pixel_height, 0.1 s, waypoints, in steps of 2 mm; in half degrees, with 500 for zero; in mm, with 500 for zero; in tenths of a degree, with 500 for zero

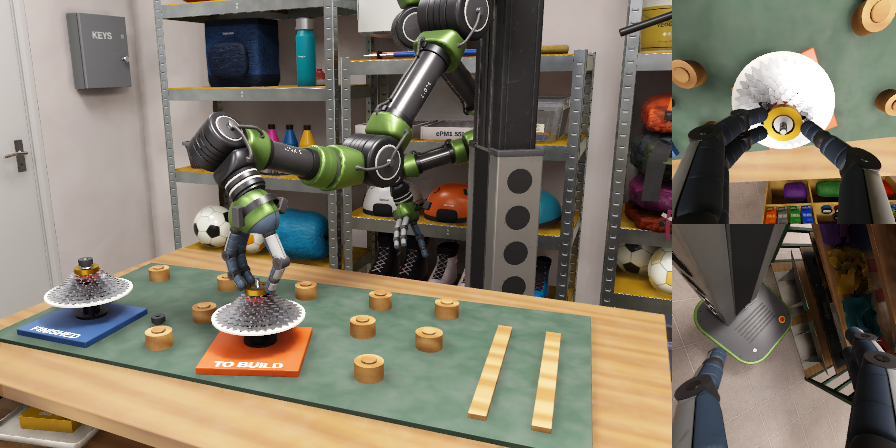R 218 508 1703, 8 82 -56, -58 -42 -70, 126, tips 0 -75 146, 12 74 147, -12 74 147. L -134 328 922, 0 100 0, 82 0 -58, 35, tips 0 27 145, 12 -26 146, -12 -25 146. Base. Camera 1352, 0 24 97, 100 2 0

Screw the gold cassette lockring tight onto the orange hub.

R412247422500500500500i500500500m500500500 L256281512500523500485t500496499i500504499m500503499 B500500500
